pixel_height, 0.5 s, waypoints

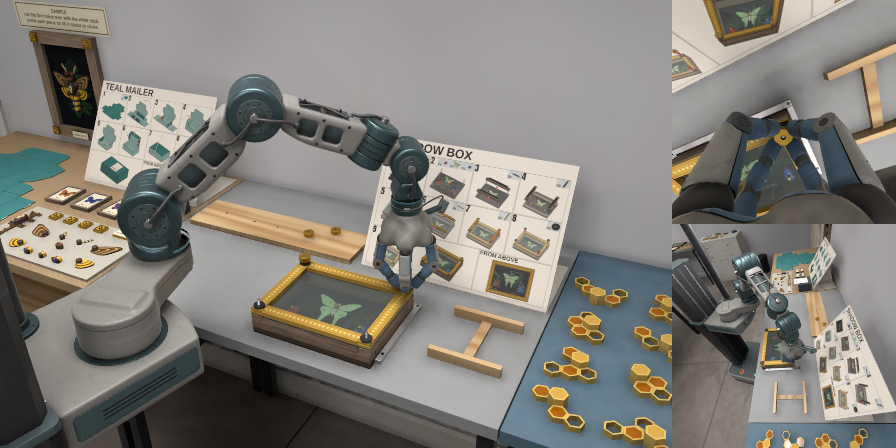R 108 765 1143, 0 100 0, -14 0 -99, 18, tips 0 -20 156, 18 0 157, 0 18 157, -19 0 157. Base. Camera 846, -2 48 88, 100 4 0

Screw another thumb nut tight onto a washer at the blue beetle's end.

R404278082500622500485t500513493i480500488m500479488r522500488 B500500500
